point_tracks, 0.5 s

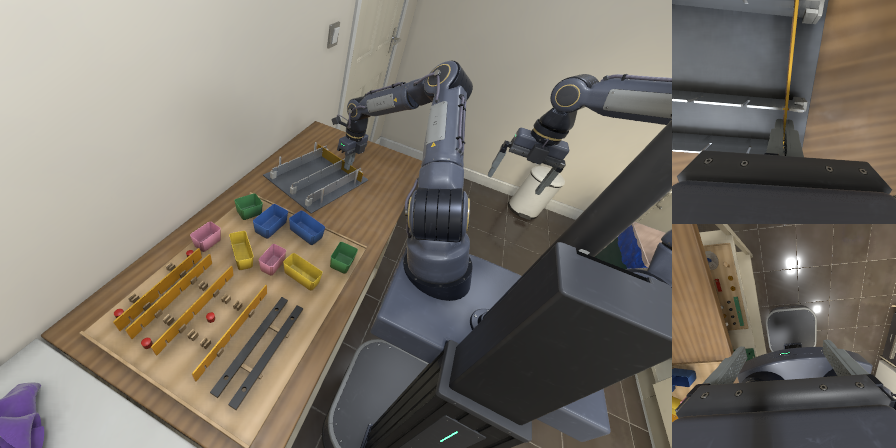R 458 -112 798, -15 70 70, 89 40 -21, 110. L 46 -218 1167, -15 70 70, 68 -44 59, 2. Base. Camera 695, 15 -70 -70
0: (543.2, 137.3, 0.714)
1: (489.1, 170.1, 0.812)
2: (540.8, 188.8, 0.784)
10: (353.5, 135.8, 1.084)
11: (349.2, 163.6, 1.174)
12: (345.3, 165.5, 1.161)
base: (0.000, 0.000, 0.000)

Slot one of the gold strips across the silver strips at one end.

0: (543.3, 137.4, 0.714)
1: (489.2, 170.1, 0.812)
2: (540.8, 188.8, 0.784)
10: (353.5, 136.2, 1.085)
11: (350.5, 163.2, 1.179)
12: (344.0, 166.5, 1.157)
